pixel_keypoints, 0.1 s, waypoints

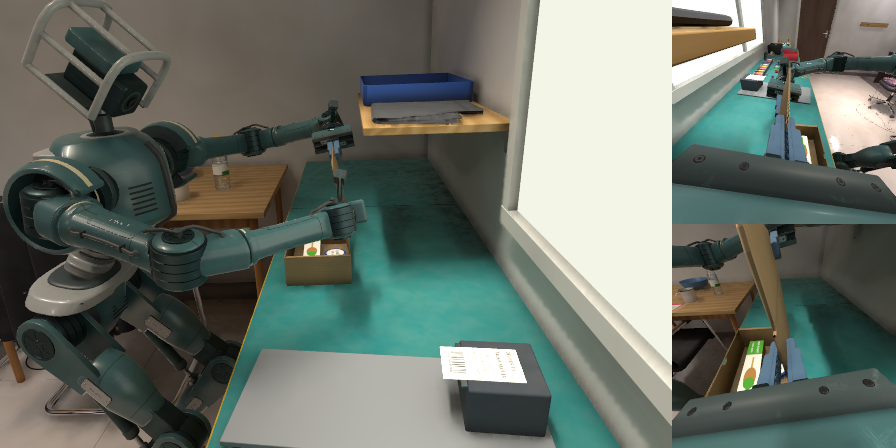R 13 -30 1105, 4 -11 99, 98 -21 -6, 9. L -3 -178 1213, 5 57 -82, -98 20 8, 2. Base. Camera 539, -4 -93 -36

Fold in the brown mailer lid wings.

R503489501501483500509480500 L497370501496400501501399502 B500500500
